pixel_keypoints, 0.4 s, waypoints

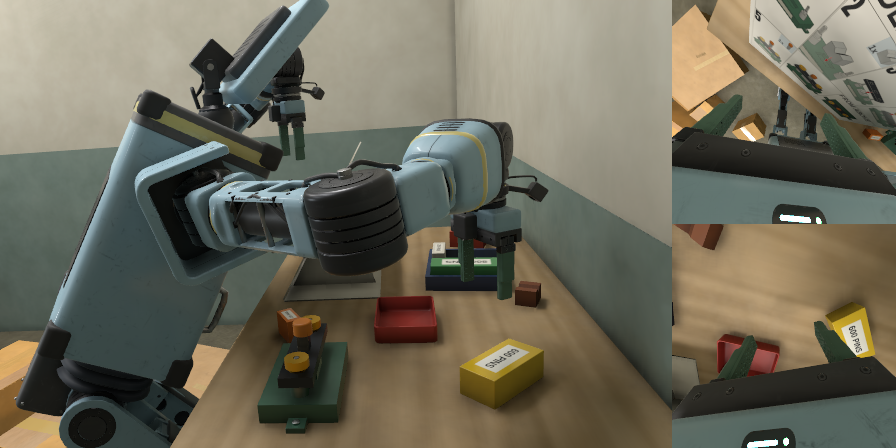R 230 89 844, 8 97 24, 38 19 -91, 81. L -103 -169 1302, 8 97 24, 36 20 -91, 110. Base. Camera 1261, -8 -97 -24

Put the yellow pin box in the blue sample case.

R664532328633647334699681334 L451316500
